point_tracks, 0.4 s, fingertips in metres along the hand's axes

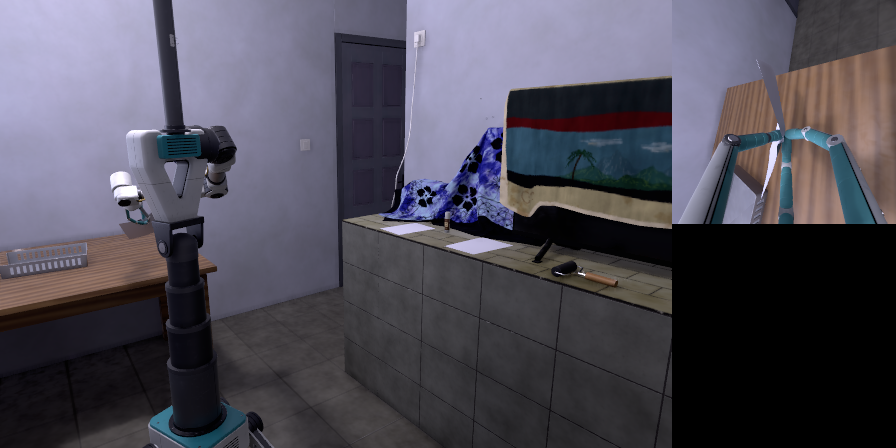R -886 -12 2027, -6 52 85, 9 85 -52, 0, tips 0 -5 201, 7 5 200, -1 6 200. Base. Camera 1403, -2 -97 -22
0: (134.2, 205.8, 1.925)
1: (143.0, 218.5, 2.033)
2: (142.4, 222.2, 2.022)
3 thumb: (0.000, -0.005, 0.201)
4 index: (0.007, 0.005, 0.200)
5 middle: (-0.001, 0.006, 0.200)
base: (0.000, 0.000, 0.000)

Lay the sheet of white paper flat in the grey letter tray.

0: (131.2, 201.3, 1.963)
1: (143.1, 212.4, 2.075)
2: (141.1, 219.5, 2.054)
3 thumb: (0.000, 0.013, 0.193)
4 index: (-0.013, -0.008, 0.191)
5 middle: (0.018, -0.010, 0.190)
